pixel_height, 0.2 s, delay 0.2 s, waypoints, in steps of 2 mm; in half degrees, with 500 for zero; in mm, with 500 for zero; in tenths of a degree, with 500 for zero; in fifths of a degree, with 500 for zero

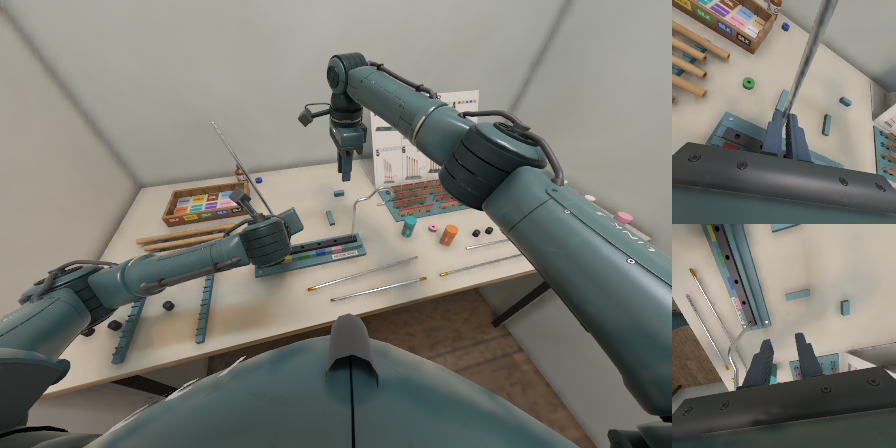R 20 311 485, 0 100 -1, -25 1 97, 30. L -141 386 377, -18 61 77, 89 -24 40, 7. Base. Head 3 46. Camera 1288, 0 72 70, 100 0 0

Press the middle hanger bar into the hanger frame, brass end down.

R343171489500500501500 L294230446507513526493 B500500500 E501500
